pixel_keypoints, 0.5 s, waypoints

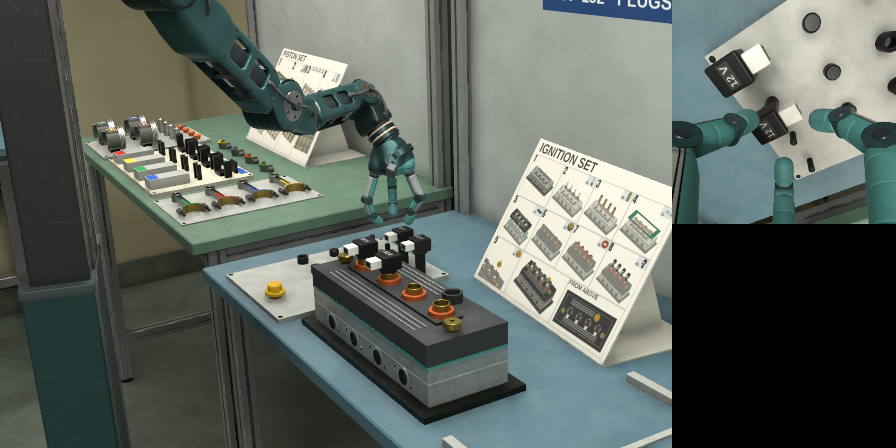R 116 -17 1893, 6 94 32, -84 -13 52, 50, tips 0 -33 152, 29 17 153, -29 17 152. Base. Camera 715, -6 -94 -33

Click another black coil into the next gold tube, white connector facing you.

R555427507570514508545509505t500507500i494496500m504498500 B500500500
